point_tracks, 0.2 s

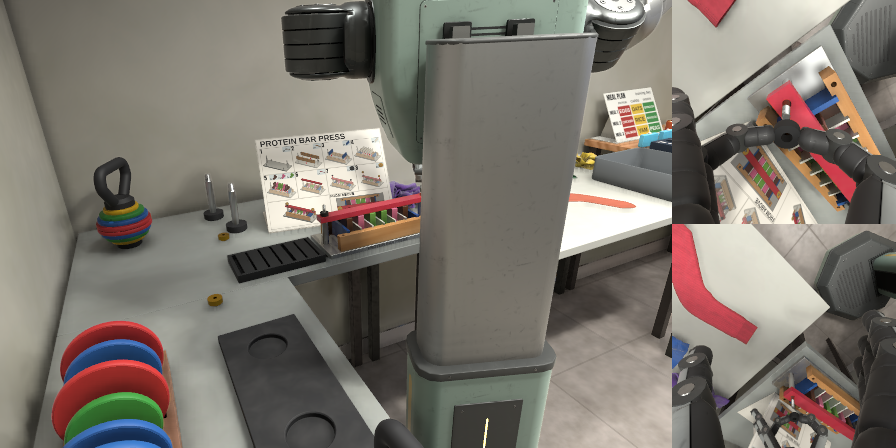R 485 -213 1178, 4 92 40, -31 39 -87, 126, tips 0 -76 145, 23 74 147, 0 74 147, -23 74 147. L 248 -131 1298, 6 91 42, -26 42 -87, 17, tips 0 21 128, 23 -88 141, 0 -14 131, -23 -91 138. Base. Camera 548, -4 -92 -39
0: (522.7, 96.9, 1.130)
1: (515.8, 137.2, 1.241)
2: (518.4, 150.0, 1.115)
3: (0.000, -0.076, 0.145)
4: (0.023, 0.074, 0.147)
5: (0.000, 0.074, 0.147)
6: (-0.023, 0.074, 0.147)
10: (420.1, 138.2, 1.248)
11: (418.8, 180.7, 1.282)
12: (420.0, 176.5, 1.314)
13: (0.000, 0.021, 0.128)
14: (0.023, -0.088, 0.141)
15: (0.000, -0.014, 0.131)
16: (-0.023, -0.091, 0.138)
base: (0.000, 0.000, 0.000)

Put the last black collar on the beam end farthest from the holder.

0: (522.5, 96.5, 1.130)
1: (515.6, 136.8, 1.241)
2: (518.3, 149.6, 1.115)
3: (0.000, -0.075, 0.145)
5: (0.000, 0.073, 0.147)
6: (-0.023, 0.073, 0.147)
10: (421.9, 140.4, 1.251)
11: (420.6, 181.8, 1.292)
12: (421.3, 179.2, 1.311)
13: (0.000, 0.017, 0.127)
14: (0.023, -0.091, 0.138)
15: (0.000, -0.010, 0.129)
16: (-0.023, -0.090, 0.139)
